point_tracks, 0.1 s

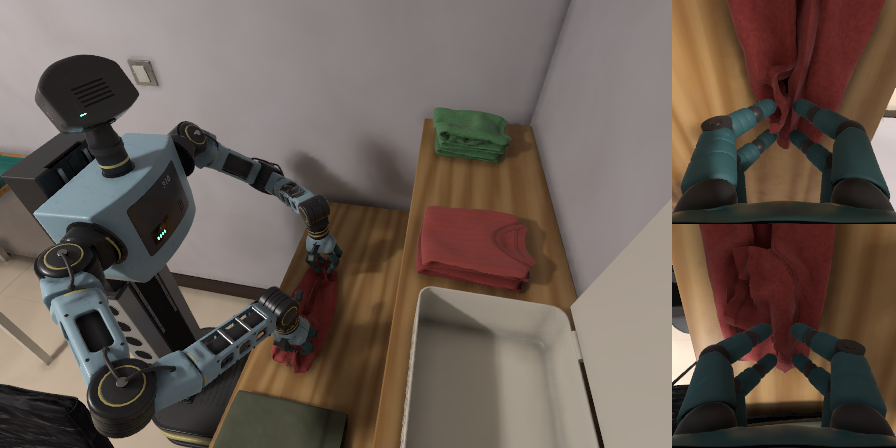R -95 303 962, 12 59 80, 97 12 -23, 18, tips 19 -20 131, 19 14 130, -19 17 131, -19 -15 130. L -31 126 1154, 13 75 65, -96 -7 27, 16, tips 19 17 130, 19 -16 130, -19 -16 130, -19 14 130. Base. Camera 921, -5 -74 -67
0: (287.5, 324.1, 0.866)
1: (291.0, 340.3, 0.967)
2: (304.9, 343.0, 0.958)
3: (0.019, -0.020, 0.131)
4: (0.019, 0.014, 0.130)
5: (-0.019, 0.017, 0.131)
6: (-0.019, -0.015, 0.130)
10: (318.8, 235.7, 1.076)
11: (319.2, 263.5, 1.159)
12: (330.4, 264.7, 1.149)
13: (0.019, 0.017, 0.130)
14: (0.019, -0.016, 0.130)
15: (-0.019, -0.016, 0.130)
16: (-0.019, 0.014, 0.130)
base: (0.000, 0.000, 0.000)

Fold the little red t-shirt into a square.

0: (286.9, 321.3, 0.859)
1: (283.2, 336.4, 0.964)
2: (311.5, 342.1, 0.946)
3: (0.019, -0.039, 0.131)
4: (0.019, 0.039, 0.131)
5: (-0.019, 0.039, 0.131)
6: (-0.019, -0.039, 0.131)
10: (317.6, 233.0, 1.070)
11: (318.9, 261.2, 1.152)
12: (330.2, 262.2, 1.142)
14: (0.019, -0.015, 0.131)
15: (-0.019, -0.015, 0.130)
